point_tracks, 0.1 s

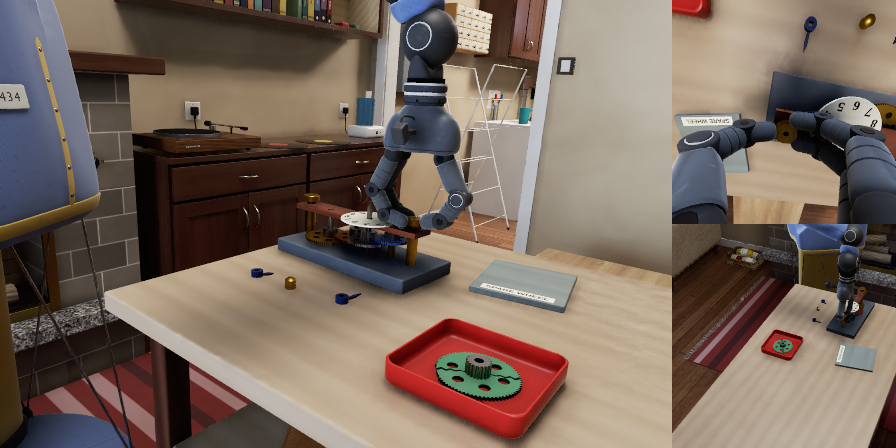R 118 3 755, -3 97 26, -81 -18 56, 15, tips 0 -20 158, 15 15 160, -15 19 160. Camera 278, 4 -97 -26
0: (420.2, 144.2, 0.724)
1: (424.5, 227.3, 0.746)
2: (403.6, 223.0, 0.765)
3: (0.000, -0.020, 0.158)
4: (0.015, 0.015, 0.160)
5: (-0.015, 0.019, 0.160)

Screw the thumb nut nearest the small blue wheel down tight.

0: (420.7, 143.9, 0.726)
1: (418.7, 226.4, 0.748)
2: (410.3, 223.1, 0.765)
3: (0.000, -0.014, 0.155)
4: (0.015, 0.010, 0.157)
5: (-0.015, 0.013, 0.157)
